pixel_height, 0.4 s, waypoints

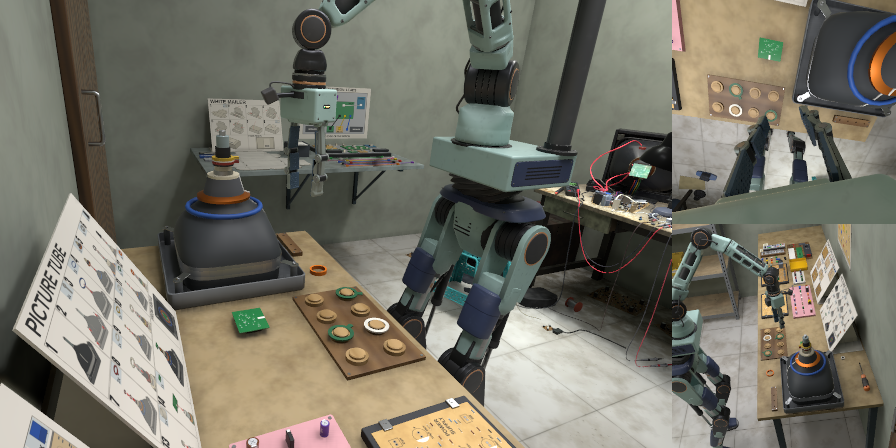R -49 218 841, 0 100 0, -76 0 65, 55. Base. Camera 480, 2 34 94, 100 -6 0

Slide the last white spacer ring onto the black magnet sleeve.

R345240165500482499500 B500500500
